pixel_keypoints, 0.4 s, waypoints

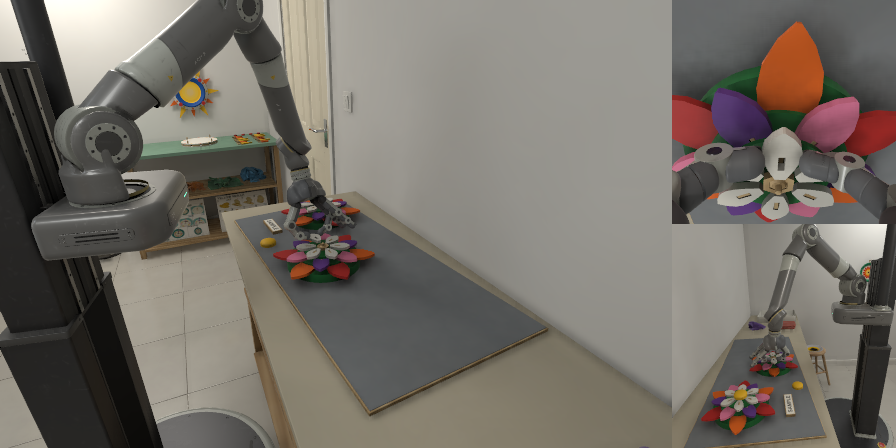R -63 36 1151, 21 96 16, 86 -26 44, 26, tips 0 -27 158, 30 114 166, 0 22 160, -30 117 164. Base. Camera 563, -3 -92 -39

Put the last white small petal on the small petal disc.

R469461500473521503483516497t500502499i500500500m500497499r500500500 B500500500
